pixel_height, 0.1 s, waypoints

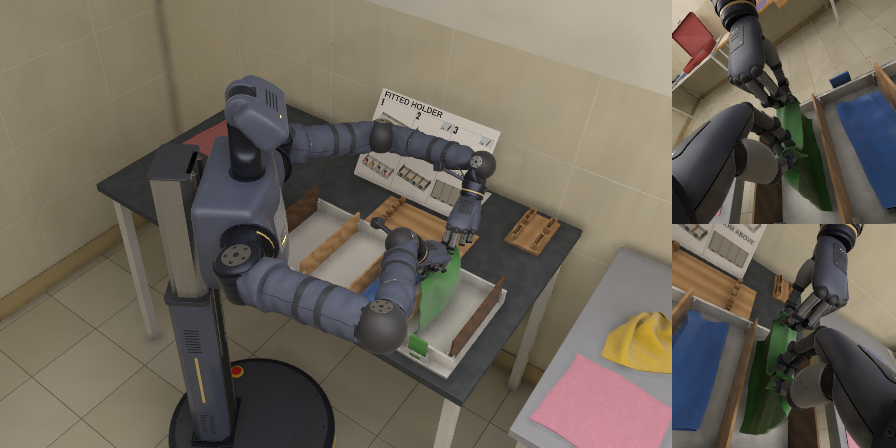R 249 1160 1150, 6 99 9, 77 -10 63, 1, tips 15 41 122, 23 57 125, 6 56 124, -10 43 56, -22 42 51. L 320 1154 1239, -7 99 -8, 39 11 92, 1, tips 16 -40 123, 23 -58 125, 6 -56 125, -10 -43 56, -22 -42 51. Base. Camera 1336, 2 66 75, 100 -2 0

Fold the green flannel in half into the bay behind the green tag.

R427275169500501501499t502512496i499493497m500494497r500499501l501499501 L451248174500500500499t501487495i499507498m500507497r500500500l501501500 B500500499
